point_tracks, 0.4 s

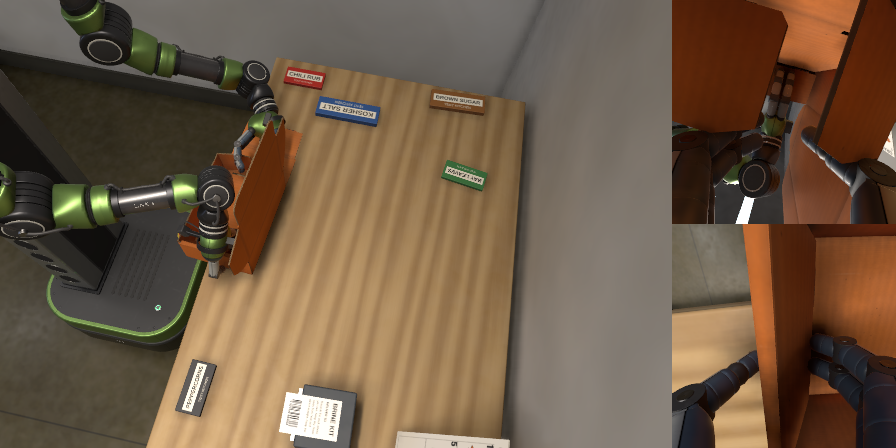R -259 79 1247, -2 39 92, 22 -90 38, 38, tips 0 -26 144, 12 31 146, -12 28 146. L -200 -134 1288, -26 93 -27, 96 28 6, 33, tips 0 24 145, 12 -26 147, -12 -26 146. Base. Camera 1200, 2 -42 -91
0: (213.9, 238.4, 1.136)
1: (220.0, 268.6, 1.236)
2: (227.3, 245.7, 1.258)
3: (0.000, -0.026, 0.144)
4: (0.012, 0.031, 0.146)
5: (-0.012, 0.028, 0.146)
10: (266.4, 123.7, 1.321)
11: (262.4, 170.7, 1.290)
12: (241.2, 164.3, 1.287)
13: (0.000, 0.024, 0.145)
14: (0.012, -0.026, 0.147)
15: (-0.012, -0.026, 0.146)
base: (0.000, 0.000, 0.000)

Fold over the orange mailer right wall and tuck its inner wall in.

0: (213.3, 241.7, 1.134)
1: (220.0, 269.6, 1.236)
2: (226.0, 251.0, 1.254)
3: (0.000, -0.020, 0.144)
4: (0.012, 0.025, 0.146)
5: (-0.012, 0.020, 0.145)
10: (266.0, 126.3, 1.330)
11: (262.1, 172.9, 1.298)
12: (240.0, 165.8, 1.292)
13: (0.000, 0.027, 0.145)
15: (-0.012, -0.025, 0.146)
